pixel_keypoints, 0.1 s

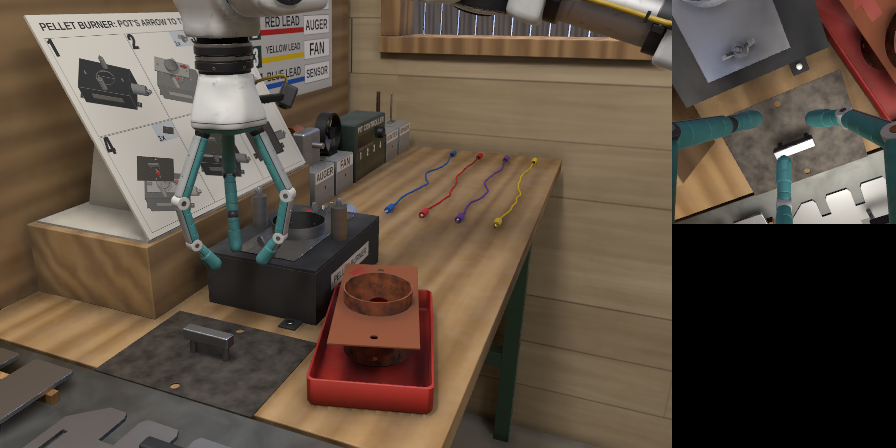R -113 33 695, 1 94 34, 22 33 -92, 46, tips 0 -30 200, 26 15 199, -26 15 199. Base. Camera 1236, 0 -94 -34

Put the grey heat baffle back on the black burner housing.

R369433460390569467365610457t500500500i500500500m500500500 B500500500
